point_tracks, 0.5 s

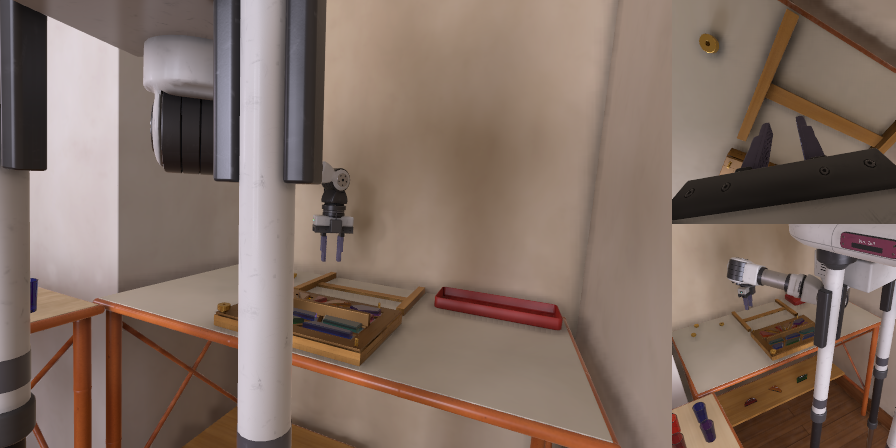R -14 96 1087, -6 99 10, 97 3 24, 34. Base. Camera 297, 6 -99 -10
0: (332.5, 215.0, 1.075)
1: (321.0, 256.1, 1.080)
2: (339.1, 256.3, 1.093)
base: (0.000, 0.000, 0.000)

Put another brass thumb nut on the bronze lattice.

0: (332.3, 214.9, 1.074)
1: (321.0, 256.1, 1.080)
2: (339.1, 256.2, 1.093)
base: (0.044, 0.070, 0.084)
